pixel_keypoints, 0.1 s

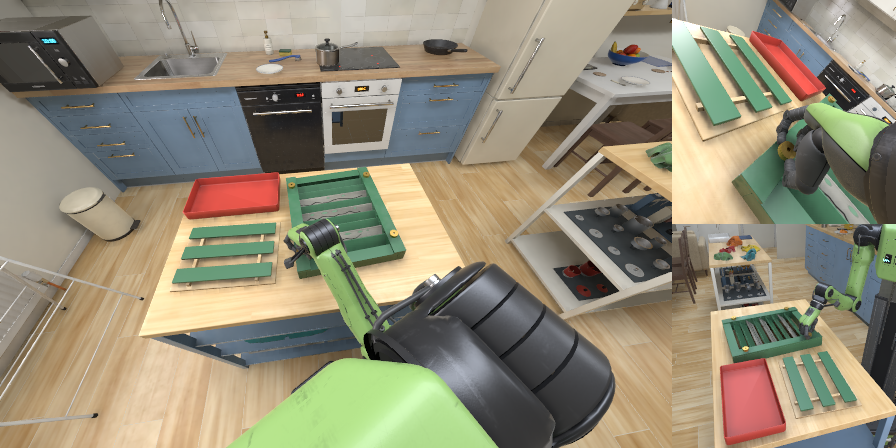R -105 88 691, 0 62 79, -55 -66 51, 4, tips 6 33 106, 29 60 108, 6 44 71, -10 41 63. Base. Head -35 52. Camera 650, 0 -62 -79

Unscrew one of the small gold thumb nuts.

R460506502468546498462535505t497498500i503504500m500500499r500500500 B500500500 E500500
